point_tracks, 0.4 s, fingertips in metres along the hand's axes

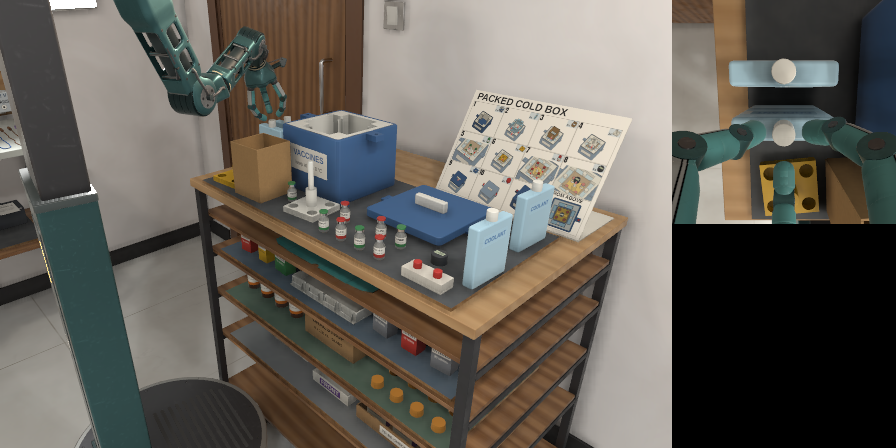R -196 -334 1584, 20 79 58, 23 54 -81, 35, tips 0 -25 152, 22 13 153, -22 13 153. Base. Camera 1438, 0 -90 -44
0: (258.0, 73.0, 1.514)
1: (268.1, 108.0, 1.606)
2: (270.5, 114.7, 1.562)
3 thumb: (0.000, -0.025, 0.152)
4 index: (0.022, 0.013, 0.153)
5 middle: (-0.022, 0.013, 0.153)
base: (0.000, 0.000, 0.000)

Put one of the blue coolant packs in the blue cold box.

0: (258.8, 81.8, 1.524)
1: (268.7, 116.1, 1.616)
2: (271.2, 123.0, 1.572)
4 index: (0.023, 0.013, 0.152)
5 middle: (-0.023, 0.013, 0.152)
